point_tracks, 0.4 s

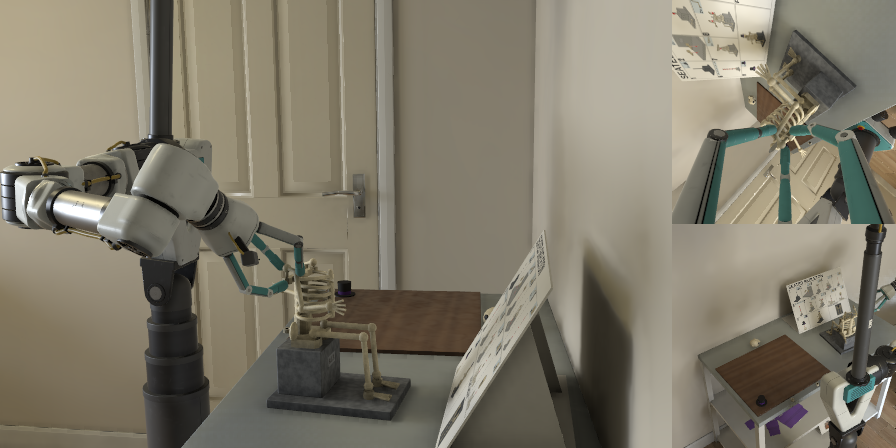R -77 79 1165, 46 47 76, -89 29 36, 27, tips 0 -20 199, 14 8 198, -20 14 199. Camera 485, -3 -99 -16
0: (244.4, 238.8, 1.074)
1: (299.3, 269.1, 1.156)
2: (273.4, 277.1, 1.173)
3: (0.000, -0.020, 0.199)
4: (0.014, 0.008, 0.198)
5: (-0.020, 0.014, 0.199)

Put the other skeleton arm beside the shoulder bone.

0: (243.8, 241.3, 1.074)
1: (294.7, 272.6, 1.159)
2: (277.0, 278.1, 1.170)
3: (0.000, -0.015, 0.199)
5: (-0.015, 0.008, 0.198)
